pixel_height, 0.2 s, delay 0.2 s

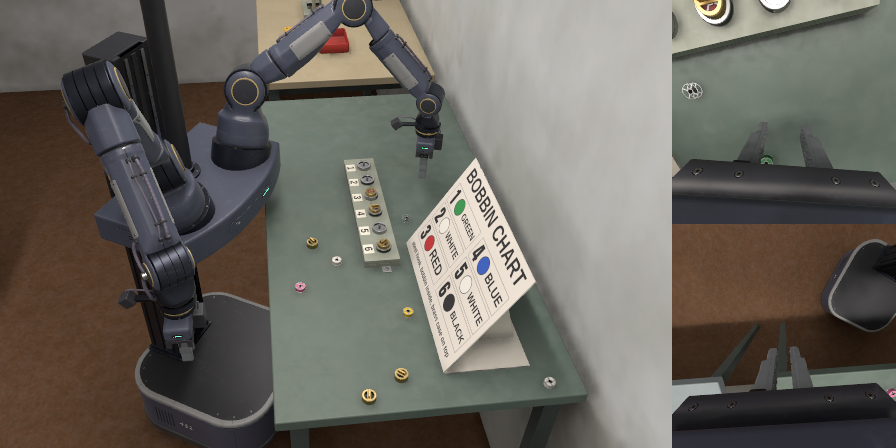R -281 992 797, 0 100 0, -11 0 99, 15. L 251 1082 1522, -1 100 0, 18 0 98, 41. Base. Camera 1155, 0 65 76, 100 0 0

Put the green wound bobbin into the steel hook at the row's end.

R187349163 L452177069500505499500 B500500500
